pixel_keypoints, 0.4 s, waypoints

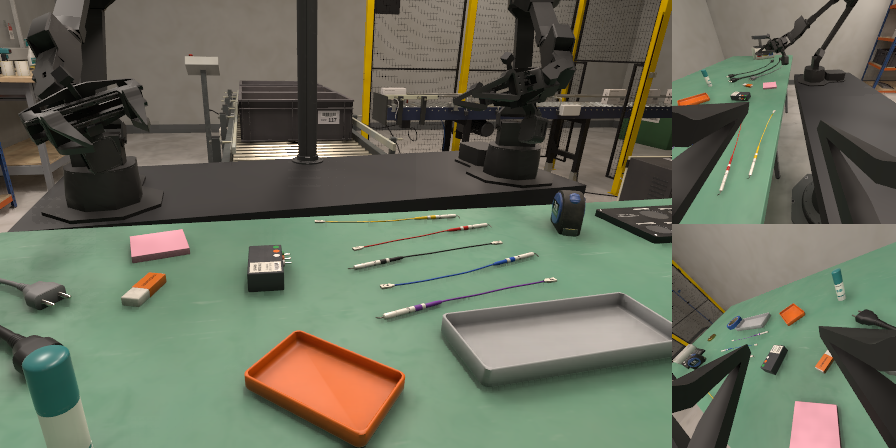R -268 -108 535, 70 50 -50, -71 47 -52, 66. L 243 -230 799, -94 28 -20, -23 -9 97, 66. Camera 275, 2 -93 -37

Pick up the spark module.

R323337455389428479320461500 L685291500619319500643305500
